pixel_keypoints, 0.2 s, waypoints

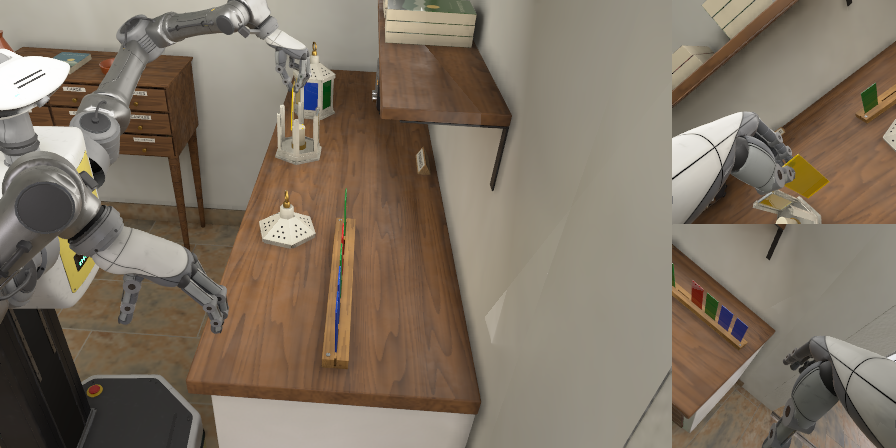R -222 119 727, -4 81 58, 100 1 6, 104, tips 9 -10 133, 25 112 135, 7 113 135, -11 113 131. L -113 -369 1437, 1 82 57, -100 -4 7, 0, tips 17 -42 134, 26 -57 135, 7 -56 135, -11 -46 60. Base. Camera 1703, 4 -82 -58

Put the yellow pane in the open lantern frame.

R324524500291629500383629500 L449217531449283530456284530t500485494i498507498m499507496r500500500 B500500500
